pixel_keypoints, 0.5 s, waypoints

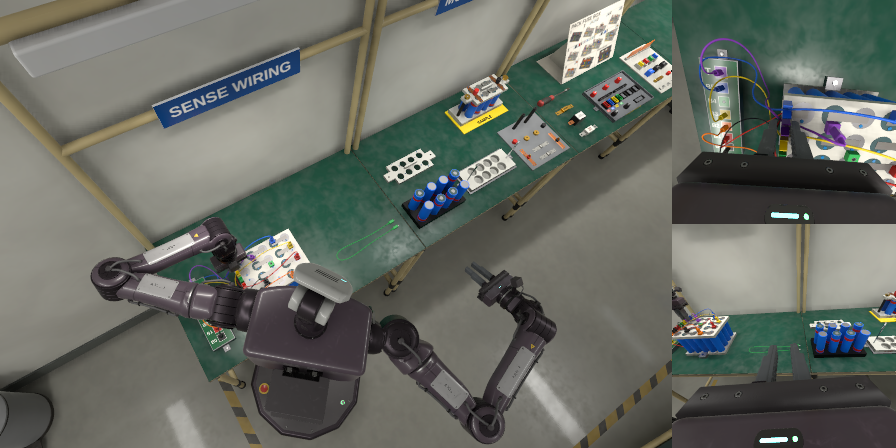R 432 141 1276, -57 -56 60, 81 -51 29, 18. L -365 154 1432, -6 42 90, 84 -47 28, 18. Base. Camera 1560, 7 -42 -91

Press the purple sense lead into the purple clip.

R665602500 L391546506402560505393568505 B500500500
